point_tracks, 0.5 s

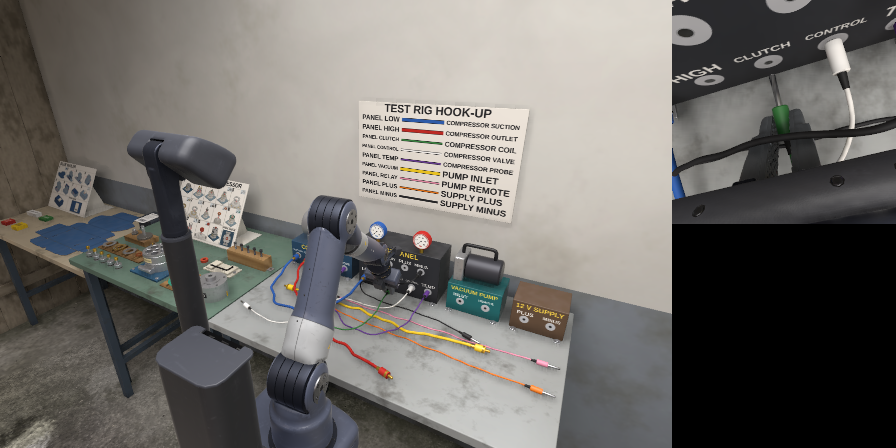R 180 224 1385, 29 61 74, 85 19 -49, 13. Base. Camera 1643, -3 -91 -41
0: (380.6, 270.3, 1.296)
1: (383.4, 287.4, 1.393)
2: (392.2, 290.0, 1.377)
base: (0.000, 0.000, 0.000)

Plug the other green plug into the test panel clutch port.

0: (381.8, 269.4, 1.299)
1: (385.7, 287.2, 1.393)
2: (391.2, 288.8, 1.383)
